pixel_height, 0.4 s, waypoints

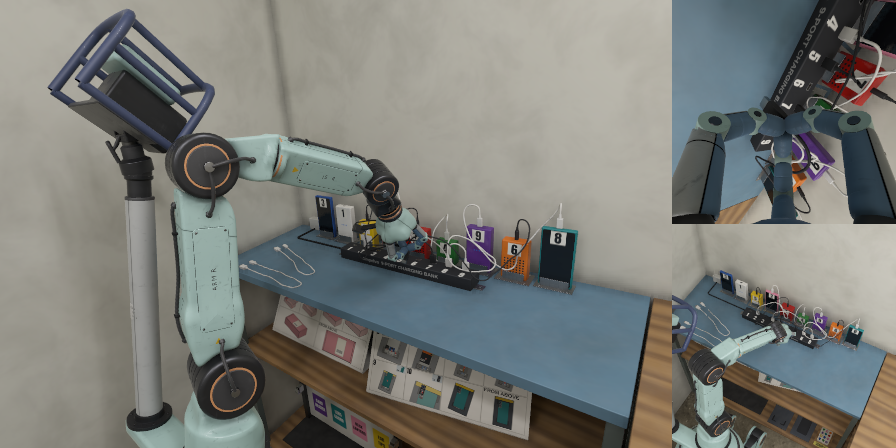R 133 418 897, 29 85 45, 59 -52 61, 2, tips 0 -7 131, 8 4 132, -9 4 132. Base. Camera 527, -4 34 94, 99 11 0

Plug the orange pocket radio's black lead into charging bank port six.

R411243095515501479498t500502499i496498497m504498497 B500500500
